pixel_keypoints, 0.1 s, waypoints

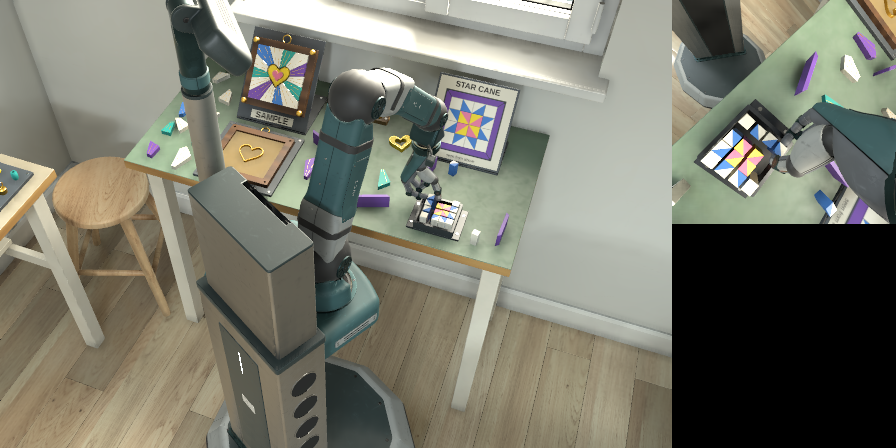R 228 -63 1775, 56 69 45, -75 19 64, 1, tips 15 34 124, 18 60 109, 5 40 64. Base. Camera 2108, 0 -66 -75

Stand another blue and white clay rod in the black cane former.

R569405499599458499590461501t503495500i500500500m500501501
